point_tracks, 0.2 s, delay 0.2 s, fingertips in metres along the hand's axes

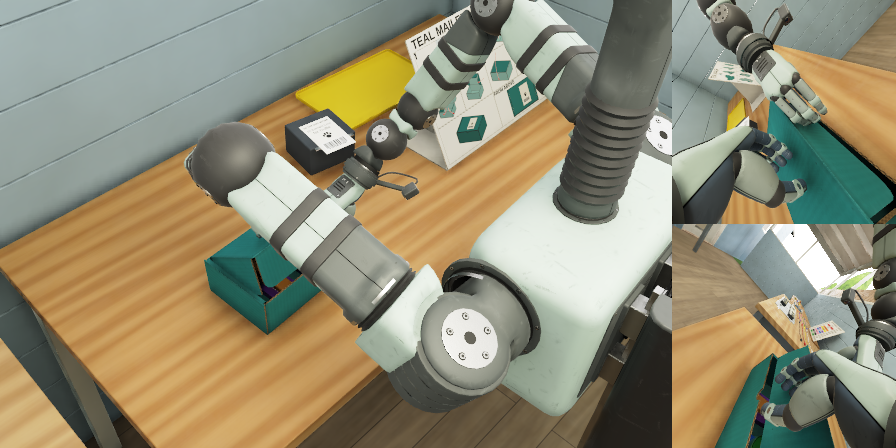R -13 28 1215, -18 81 56, -78 23 -58, 28, tips 13 19 104, 18 59 105, 4 60 105, -10 59 102. L -117 4 1202, -6 76 65, -63 48 -61, 28, tips 12 -19 104, 17 -60 105, 3 -60 105, -10 -60 102. Base. Camera 1010, 0 -71 -70
0: (339.9, 181.3, 1.148)
1: (338.1, 235.7, 1.229)
2: (316.6, 242.5, 1.201)
3 thumb: (0.013, 0.019, 0.104)
4 index: (0.018, 0.059, 0.105)
5 middle: (0.004, 0.060, 0.105)
6 ring: (-0.010, 0.059, 0.102)
10: (267.0, 169.1, 1.124)
11: (257.9, 232.0, 1.187)
12: (277.0, 218.7, 1.217)
13 thumb: (0.012, -0.019, 0.104)
14 index: (0.017, -0.060, 0.105)
15 middle: (0.003, -0.060, 0.105)
16 ring: (-0.010, -0.060, 0.102)
base: (0.000, 0.000, 0.000)

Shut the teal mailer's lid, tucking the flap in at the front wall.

0: (339.3, 183.1, 1.150)
1: (337.6, 237.3, 1.232)
2: (316.0, 244.1, 1.204)
3 thumb: (0.012, 0.019, 0.104)
4 index: (0.017, 0.059, 0.105)
5 middle: (0.003, 0.060, 0.105)
6 ring: (-0.011, 0.060, 0.102)
10: (267.6, 170.6, 1.125)
11: (258.5, 233.5, 1.188)
12: (277.6, 220.1, 1.218)
13 thumb: (0.012, -0.019, 0.105)
14 index: (0.018, -0.060, 0.106)
16 ring: (-0.010, -0.059, 0.102)
